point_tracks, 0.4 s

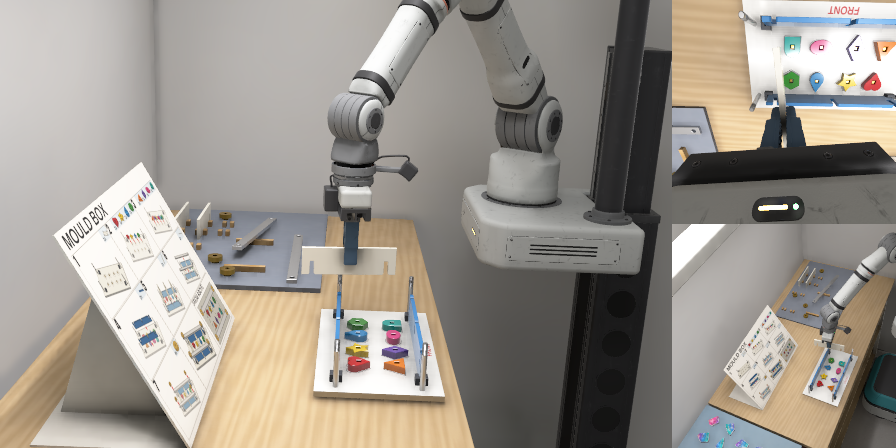R 22 51 1351, -4 96 27, 9 27 -96, 5. Base. Camera 537, 4 -96 -27
0: (352.1, 182.3, 1.318)
1: (348.1, 252.6, 1.363)
2: (349.8, 257.5, 1.339)
base: (0.000, 0.000, 0.000)

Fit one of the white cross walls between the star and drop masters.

0: (379.9, 208.8, 1.243)
1: (375.4, 283.1, 1.285)
2: (375.8, 287.5, 1.266)
